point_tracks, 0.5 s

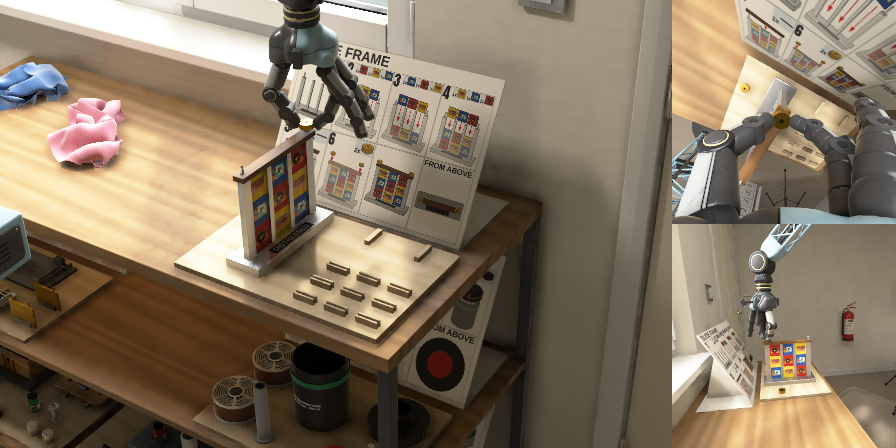R -48 -182 1910, 4 83 55, 99 5 -14, 19, tips 0 -25 176, 30 99 175, 0 17 177, -30 95 176. Camera 1075, -3 -85 -53
0: (303.1, 51.8, 1.844)
1: (295.6, 116.0, 1.913)
2: (318.3, 116.7, 1.907)
3: (0.000, -0.025, 0.176)
4: (0.030, 0.099, 0.175)
5: (0.000, 0.017, 0.177)
6: (-0.030, 0.095, 0.176)

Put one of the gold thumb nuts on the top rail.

0: (301.0, 51.0, 1.844)
1: (303.1, 113.3, 1.918)
2: (309.5, 118.7, 1.900)
3: (0.000, -0.017, 0.173)
5: (0.000, 0.008, 0.174)
6: (-0.030, 0.094, 0.176)
